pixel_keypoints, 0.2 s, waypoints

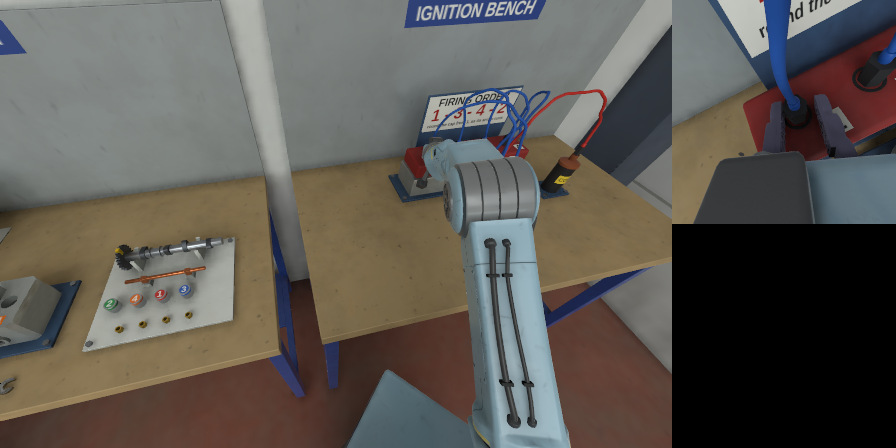R 287 -232 831, 10 -40 91, 99 8 -7, 31. Base. Camera 631, 0 -65 -76

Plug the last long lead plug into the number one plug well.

R599399499581389500598390499 B500500500
